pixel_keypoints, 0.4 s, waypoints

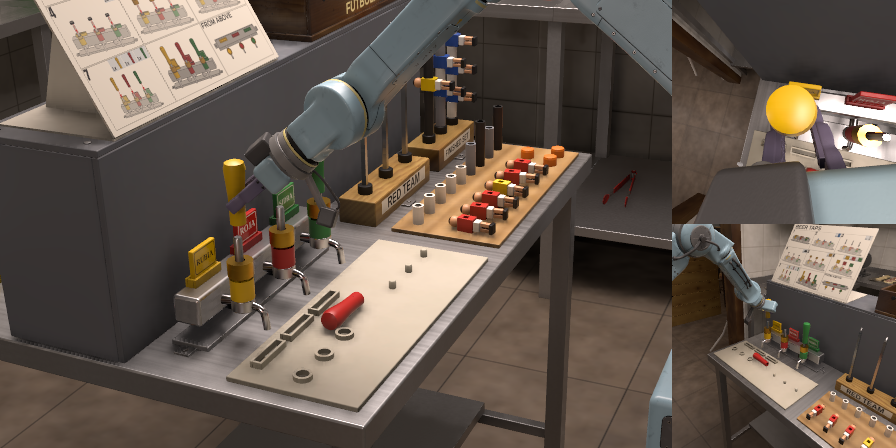R -130 -28 1455, -73 59 35, 11 -40 91, 23. Base. Camera 741, -4 -92 -39

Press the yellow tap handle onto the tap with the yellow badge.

R465395502398485505402470499 B500500500
